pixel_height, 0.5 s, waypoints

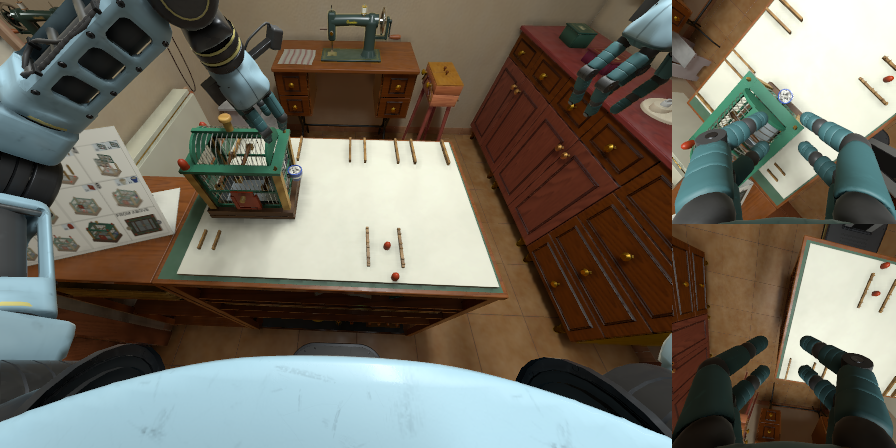R 453 211 387, 0 100 0, -99 0 -16, 32, tips 19 -24 131, 19 24 131, -19 24 131, -19 -24 131. L -134 258 394, 11 94 33, 68 17 -71, 32, tips 19 24 131, 19 -24 131, -19 -24 131, -19 24 131. Base. Head 2 57. Camera 562, 0 84 54, 100 0 0

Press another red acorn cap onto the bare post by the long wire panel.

R598099351500500500501i500501500m500500500r500501500 L300145262509582520501i500499500m500499500r500500500 B500500500 E499500
